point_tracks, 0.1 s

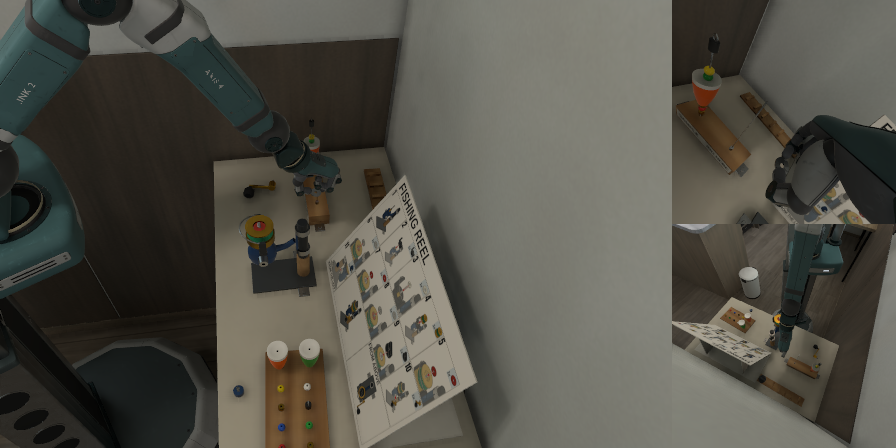R -43 -65 1117, -13 62 77, 95 -16 28, 9, tips 18 30 107, 19 62 108, 7 45 62. Base. Camera 973, 4 -63 -77
0: (320.8, 152.8, 1.025)
1: (308.7, 194.1, 1.113)
2: (321.4, 192.2, 1.121)
3: (0.018, 0.030, 0.107)
4: (0.019, 0.062, 0.108)
5: (0.007, 0.045, 0.062)
base: (0.000, 0.000, 0.000)

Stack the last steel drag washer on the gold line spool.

0: (297.4, 158.8, 0.984)
1: (289.9, 201.1, 1.074)
2: (299.2, 199.8, 1.079)
3: (0.018, 0.036, 0.104)
4: (0.020, 0.055, 0.104)
